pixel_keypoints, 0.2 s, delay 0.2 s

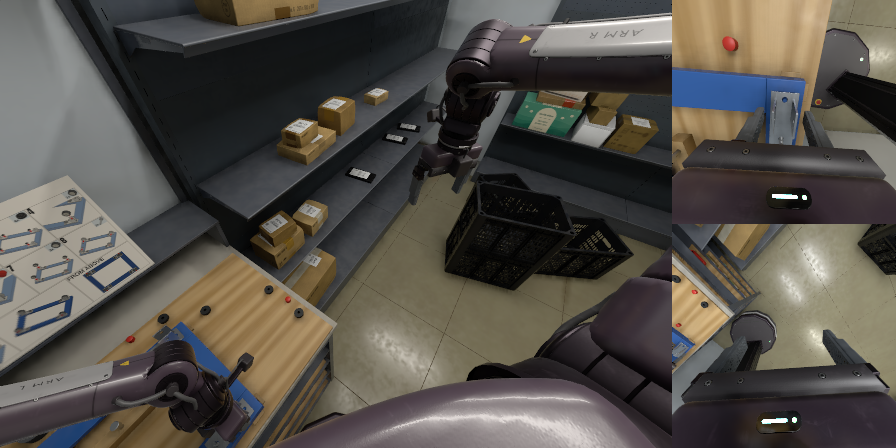R 231 -72 578, 0 68 74, 94 -25 23, 110. L -232 436 571, 0 68 74, 81 44 -40, 56. Base. Camera 792, 0 -68 -74

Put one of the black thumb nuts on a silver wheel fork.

R616383499 L374765453 B500500500
